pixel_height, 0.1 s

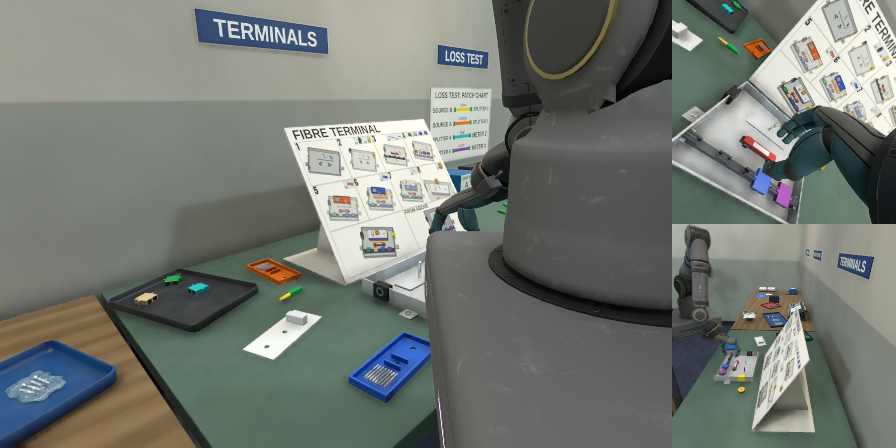R 182 218 583, 0 100 -1, -58 1 82, 38, tips 12 14 105, 20 64 105, 5 64 105. Base. Camera 292, -1 27 96, 100 5 0

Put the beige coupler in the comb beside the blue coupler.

R409247082500507500501t500500500i500500500m500500500 B500500500
